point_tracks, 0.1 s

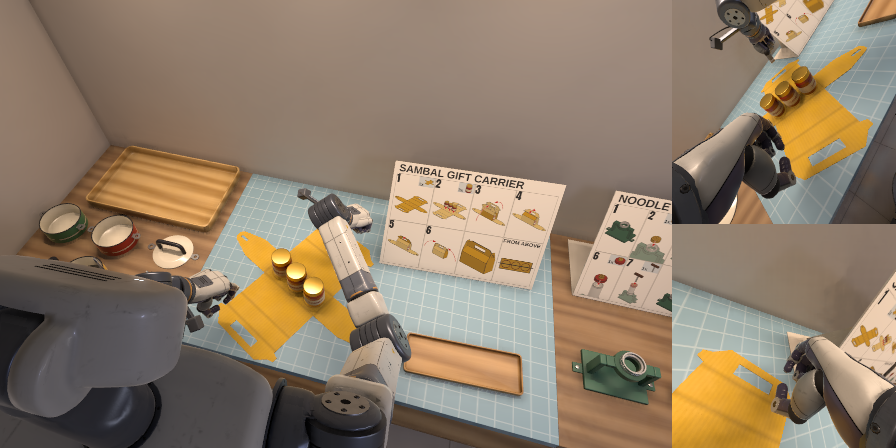R 41 24 1187, 0 61 79, 68 -58 45, 9, tips 17 29 105, 18 62 106, 6 43 73, -10 40 65, -21 39 58. L -273 197 1017, -1 61 80, -68 58 -44, 4, tips 18 -33 104, 19 -59 104, 6 -44 73, -10 -40 64, -21 -39 58. Base. Camera 1836, 0 -60 -80
0: (351.0, 204.0, 1.092)
1: (346.3, 234.6, 1.181)
2: (353.1, 228.5, 1.194)
3: (0.017, 0.029, 0.105)
4: (0.018, 0.062, 0.106)
5: (0.006, 0.043, 0.073)
6: (-0.010, 0.040, 0.065)
7: (-0.021, 0.039, 0.058)
10: (209.6, 280.2, 0.922)
11: (217.1, 308.4, 1.012)
12: (225.1, 301.9, 1.022)
13: (0.018, -0.033, 0.104)
14: (0.019, -0.059, 0.104)
15: (0.006, -0.044, 0.073)
16: (-0.010, -0.040, 0.064)
17: (-0.021, -0.039, 0.058)
base: (0.000, 0.000, 0.000)

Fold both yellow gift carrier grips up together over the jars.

0: (353.0, 206.7, 1.117)
1: (347.6, 236.8, 1.205)
2: (355.4, 229.9, 1.220)
3: (0.018, 0.027, 0.106)
4: (0.017, 0.067, 0.108)
5: (0.006, 0.044, 0.074)
6: (-0.010, 0.040, 0.067)
7: (-0.021, 0.039, 0.060)
10: (214.4, 292.6, 0.942)
11: (219.8, 320.5, 1.030)
12: (230.6, 311.3, 1.045)
13: (0.017, -0.027, 0.107)
14: (0.017, -0.067, 0.107)
15: (0.006, -0.043, 0.074)
16: (-0.010, -0.040, 0.066)
17: (-0.022, -0.039, 0.060)
